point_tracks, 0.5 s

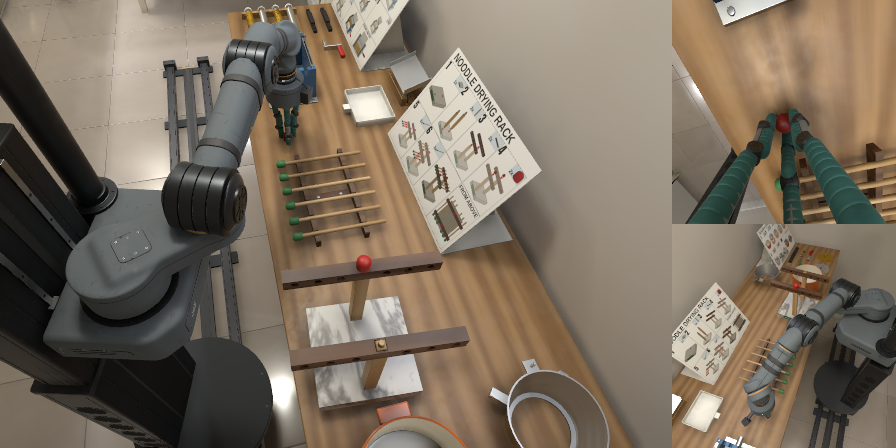R -137 -251 1255, -4 57 82, 77 -50 39, 24. Base. Camera 900, 3 -58 -82
0: (284.5, 100.9, 1.157)
1: (280.4, 137.9, 1.247)
2: (293.1, 131.4, 1.264)
base: (0.000, 0.000, 0.000)

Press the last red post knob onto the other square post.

0: (285.2, 92.2, 1.103)
1: (284.7, 129.7, 1.197)
2: (290.7, 126.6, 1.205)
